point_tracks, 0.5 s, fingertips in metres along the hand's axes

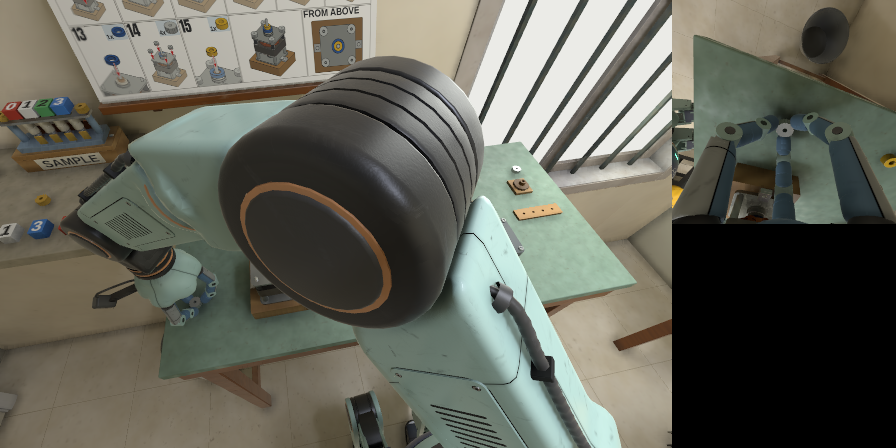R -261 144 570, 1 59 81, -2 -81 59, 17, tips 0 -16 147, 15 9 147, -15 8 147. Base. Camera 570, 0 -59 -81
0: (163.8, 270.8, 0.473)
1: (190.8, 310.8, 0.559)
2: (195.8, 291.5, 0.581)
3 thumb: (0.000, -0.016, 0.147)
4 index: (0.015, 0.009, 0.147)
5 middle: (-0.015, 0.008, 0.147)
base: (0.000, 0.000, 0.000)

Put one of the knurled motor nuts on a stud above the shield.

0: (160.2, 267.2, 0.463)
1: (189.3, 304.3, 0.554)
2: (192.4, 292.7, 0.567)
3 thumb: (0.000, -0.013, 0.146)
4 index: (0.011, 0.007, 0.145)
5 middle: (-0.012, 0.006, 0.145)
